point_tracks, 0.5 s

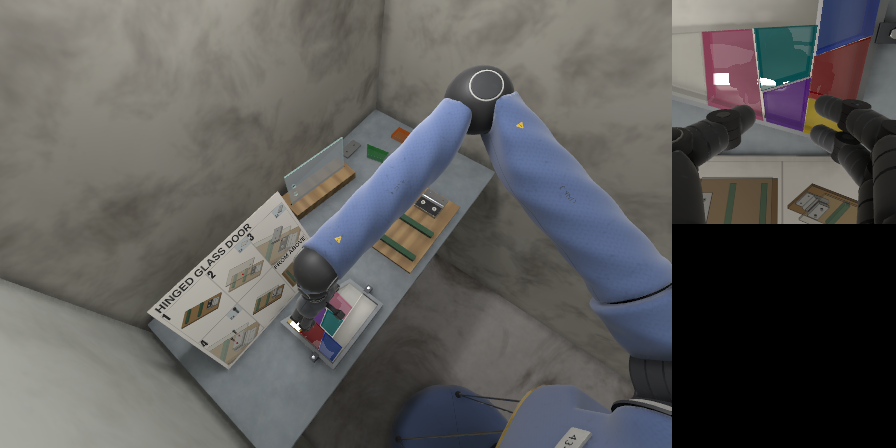R -54 239 929, -3 45 89, -67 65 -35, 52, tips 0 -38 176, 15 37 178, -15 37 178. Base. Camera 990, -4 -48 -88
0: (315.2, 296.6, 0.822)
1: (324.8, 298.0, 0.941)
2: (307.1, 316.8, 0.916)
3: (0.000, -0.038, 0.176)
4: (0.015, 0.037, 0.178)
5: (-0.015, 0.037, 0.178)
base: (0.000, 0.000, 0.000)

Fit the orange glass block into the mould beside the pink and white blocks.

0: (332.8, 249.6, 0.825)
1: (345.8, 253.4, 0.950)
2: (317.6, 278.1, 0.915)
3: (0.000, -0.058, 0.176)
4: (0.015, 0.056, 0.178)
5: (-0.015, 0.056, 0.178)
